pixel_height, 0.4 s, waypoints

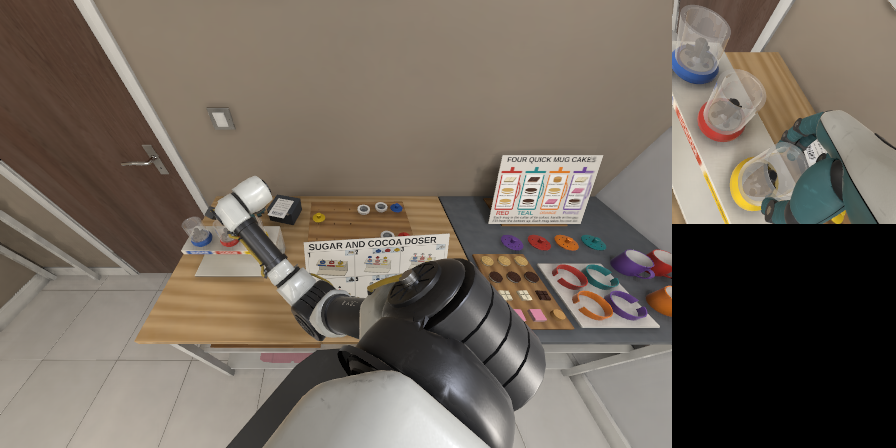R -269 542 499, 0 100 -1, -54 1 84, 49, tips 14 16 124, 24 80 125, 6 80 125, -10 40 63, -21 39 57. Base. Head -49 47. Camera 757, 0 73 68, 100 0 0

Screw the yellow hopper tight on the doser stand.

R253224215501609499485t502517497i499490499m500491498r500501495l500500496 B500500500
